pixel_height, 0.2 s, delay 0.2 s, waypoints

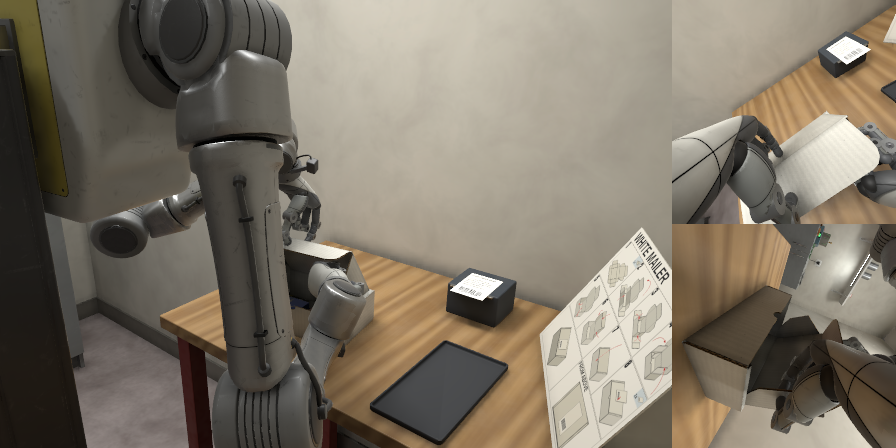R 31 492 1009, 56 26 79, -80 -7 59, 0, tips 18 39 122, 22 57 123, 7 49 68, -11 47 60. L -76 426 1059, -16 95 -26, -49 -31 -82, 35, tips 14 -15 126, 16 -87 128, 7 -47 80, -11 -43 71. Base. Camera 618, 0 34 94, 100 -1 0

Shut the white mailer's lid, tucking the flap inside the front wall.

R348281126500500501518t498485500i497516501m500499506r500499506 L297241192500500500501t500501500i500500500m499500500r500499499 B500500500
